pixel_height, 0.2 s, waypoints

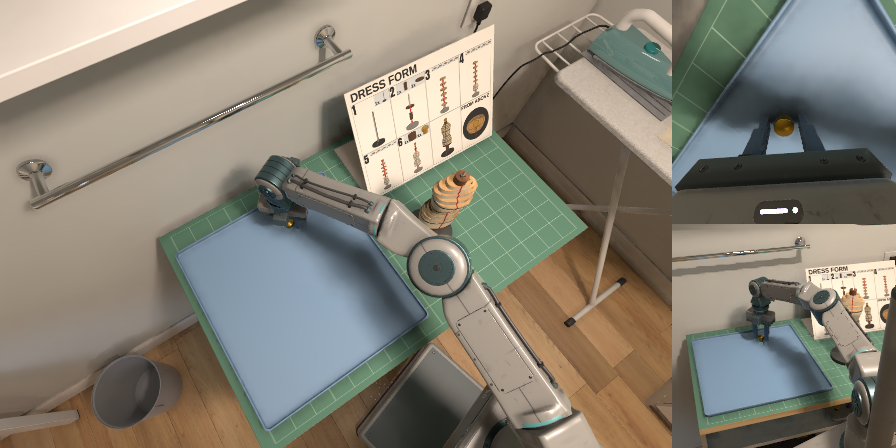R -115 868 366, -1 100 -1, 99 1 -16, 39. Camera 893, 1 92 38, 100 -1 0

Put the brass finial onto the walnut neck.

R287221025500500500461
